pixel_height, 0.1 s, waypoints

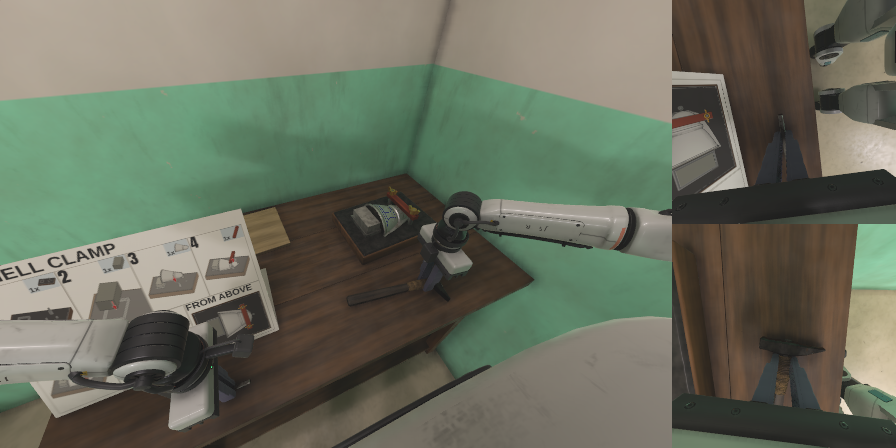R 246 544 332, 0 100 0, 26 0 -97, 19. L -215 544 90, 0 100 0, 38 0 -92, 7. Base. Head -22 44. Camera 558, 0 69 72, 100 0 0

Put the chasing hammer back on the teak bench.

R424281015500500500527 L226389014500501500523 B500500500 E499500
